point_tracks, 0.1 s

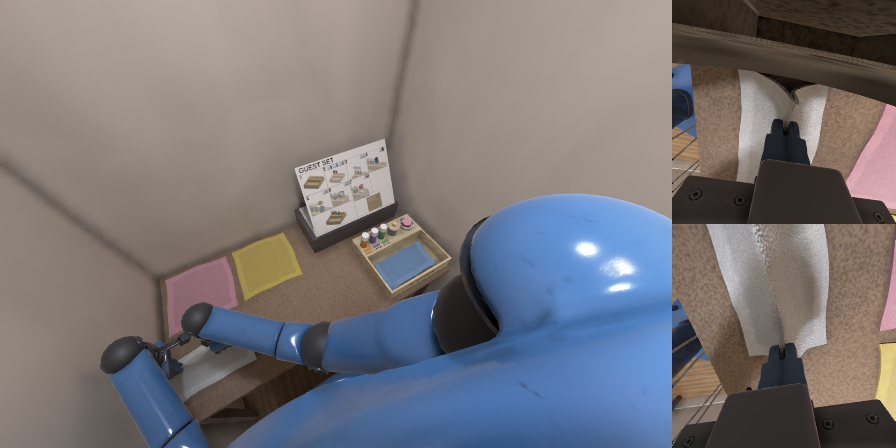R -338 375 749, 0 63 78, -49 -68 55, 4. L -480 437 700, 0 64 77, -48 -68 55, 4. Base. Camera 911, 0 -63 -77
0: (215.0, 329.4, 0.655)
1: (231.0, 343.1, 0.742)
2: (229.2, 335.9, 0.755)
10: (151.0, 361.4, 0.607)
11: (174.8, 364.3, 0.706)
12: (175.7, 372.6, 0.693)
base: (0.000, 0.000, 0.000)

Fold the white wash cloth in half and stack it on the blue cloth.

0: (212.7, 326.9, 0.634)
1: (229.5, 341.0, 0.721)
2: (227.8, 334.4, 0.733)
10: (146.1, 359.6, 0.586)
11: (171.5, 363.4, 0.684)
12: (172.2, 371.0, 0.672)
